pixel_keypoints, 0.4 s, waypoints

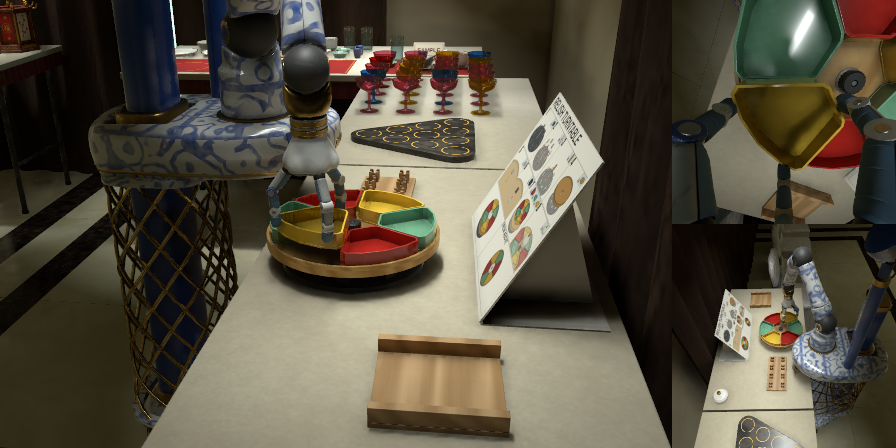R -37 -7 1189, 4 91 41, 99 3 -15, 113, tips 0 -64 148, 62 33 146, -52 30 148. Base. Camera 574, -2 -92 -39

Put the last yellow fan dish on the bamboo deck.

R472390497441490497511495497t502506500i475486502m512502500
